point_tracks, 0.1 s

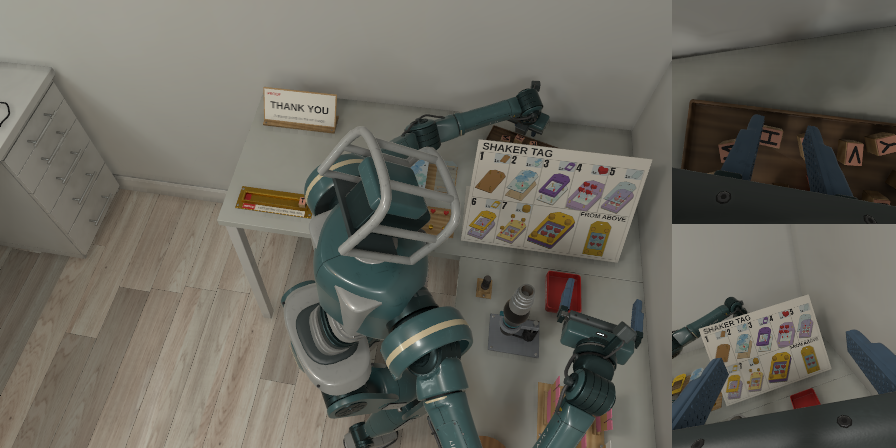R 497 135 1080, 39 -67 63, 92 30 -25, 110. L 576 -286 1754, 28 19 94, 82 45 -34, 37. Base. Camera 1434, -6 -53 -85
0: (594.9, 347.6, 1.005)
1: (566.3, 284.1, 1.097)
2: (638.6, 307.3, 1.064)
10: (526.8, 114.0, 1.641)
11: (534.6, 132.2, 1.744)
12: (516.8, 124.6, 1.764)
base: (0.000, 0.000, 0.000)

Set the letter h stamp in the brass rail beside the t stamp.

0: (594.9, 347.5, 1.005)
1: (566.3, 284.1, 1.097)
2: (638.6, 307.3, 1.064)
10: (523.4, 115.0, 1.649)
11: (530.8, 132.9, 1.753)
12: (514.4, 125.8, 1.771)
